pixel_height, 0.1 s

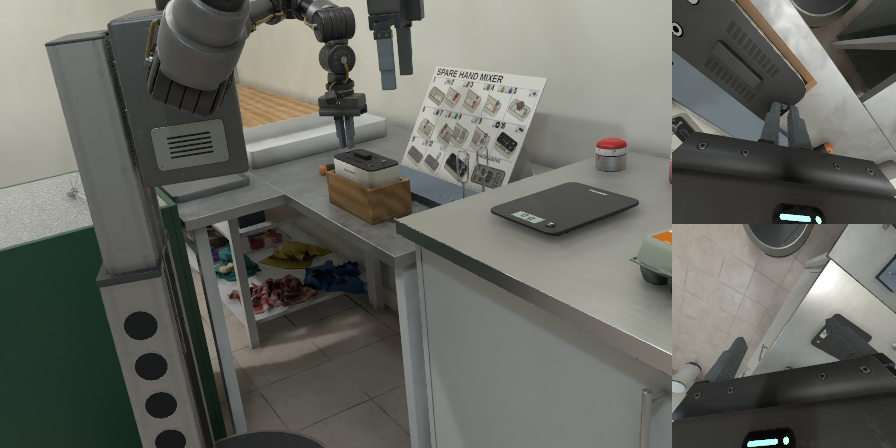R 75 169 1037, 0 100 0, 30 0 95, 110. L -22 418 1621, 0 100 0, -87 0 49, 12. Base. Camera 568, -4 36 93, 99 12 0

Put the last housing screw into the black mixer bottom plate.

R397073400 L350136166500479500500 B500500500
